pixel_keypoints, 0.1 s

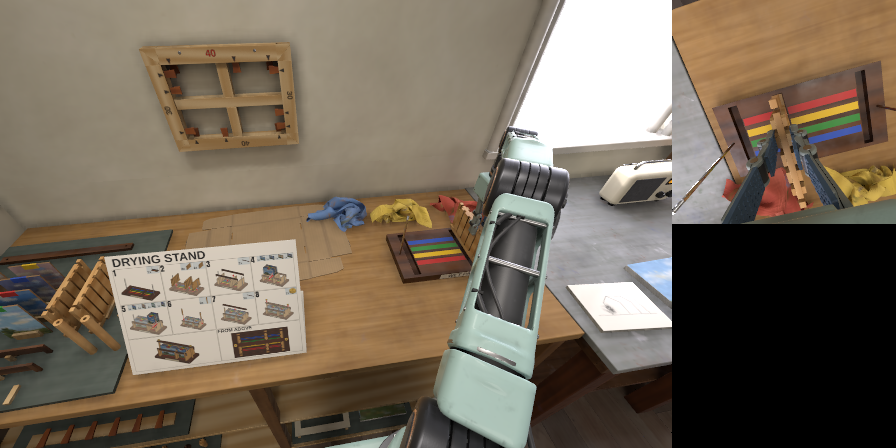R 438 11 887, 0 74 67, -99 9 -11, 21. Base. Camera 745, 0 -75 -67

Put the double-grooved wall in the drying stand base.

R654458504645504503635506504 B500500500
